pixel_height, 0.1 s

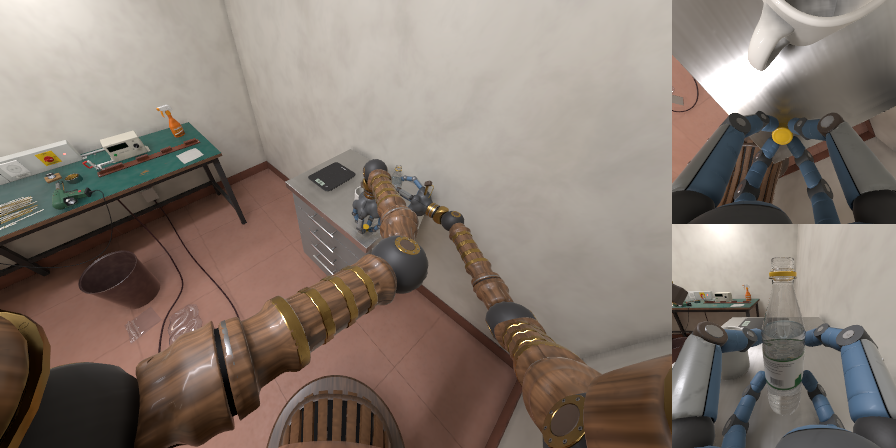R 271 679 809, -66 6 75, 56 71 43, 78, tips 0 -50 177, 47 1 178, 1 48 178, -49 0 178. L 129 737 635, -1 100 -1, 58 1 81, 24, tips 0 22 179, 24 0 179, 0 -22 179, -20 0 178. Camera 769, 0 75 66, 100 0 0

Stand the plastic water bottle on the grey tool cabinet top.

R394189089500501500485t500512496i485486495m488483494r516512495 L365227021501502500485t501484491i474499485m503525486r518500490
